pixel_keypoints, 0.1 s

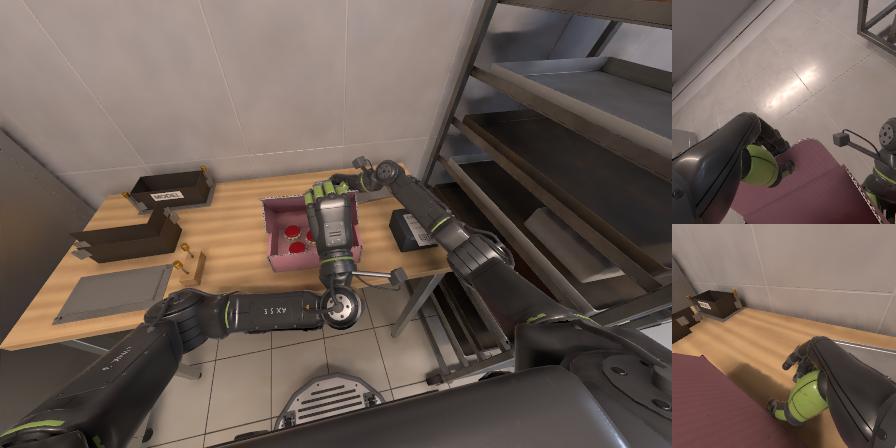R -36 -71 713, -64 70 32, -45 -68 59, 30, tips 15 16 124, 15 79 125, 7 44 74, -10 40 66, -21 39 60. L -7 -64 466, -15 -56 81, 4 82 57, 0, tips 15 -38 124, 21 -52 125, 4 -52 126, -13 -54 123, -28 -59 110. Base. Head -11 49. Camera 555, 0 -66 -75

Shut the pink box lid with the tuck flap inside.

R513422500492475496484457504t501497501i500501500m500500499r500500500l500500500 L506528553496472524495457511t502485495i500508497m501505497r501505498l501504499 E501500
